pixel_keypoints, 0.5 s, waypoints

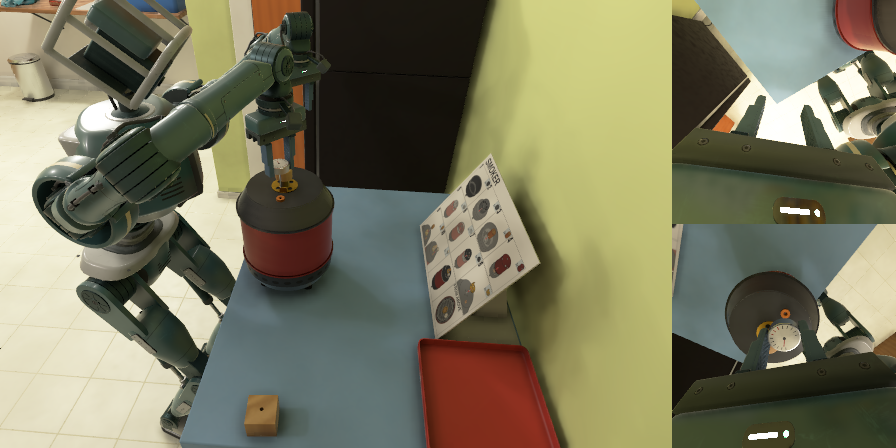R -116 -119 861, -2 79 62, -73 41 -54, 40. L -100 -318 1144, -4 77 64, -77 38 -51, 50. Base. Camera 803, 2 -78 -62

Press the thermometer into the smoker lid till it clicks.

R439336506453411503433424509 L462259500 B500500500
